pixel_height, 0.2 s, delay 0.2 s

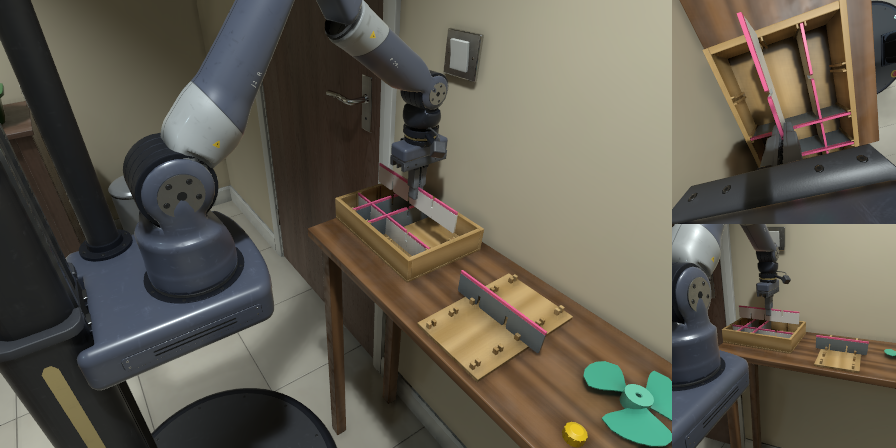R 158 484 824, 0 100 0, -86 0 -51, 3. Base. Camera 590, -2 56 83, 100 3 0

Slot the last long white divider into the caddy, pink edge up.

R414197090500500500497 B500500500
